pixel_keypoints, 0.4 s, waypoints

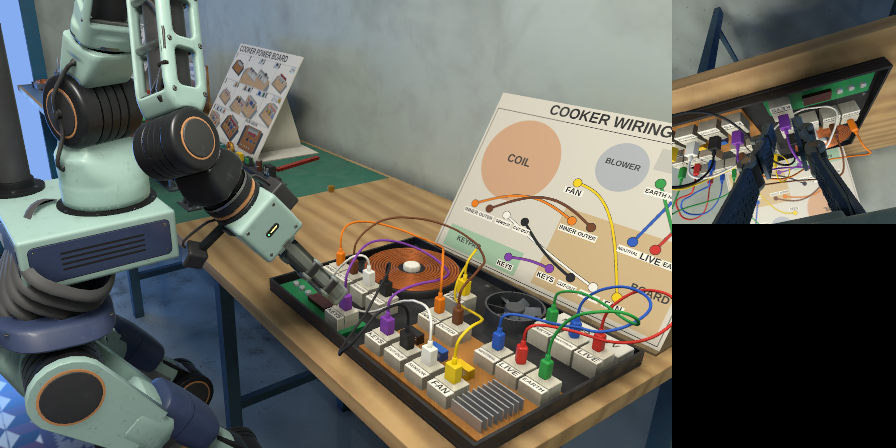R -15 79 800, 54 58 62, -55 -31 77, 25. Base. Camera 1257, 0 -93 -38

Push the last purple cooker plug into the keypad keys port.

R394446425466542431448523434 B500500500
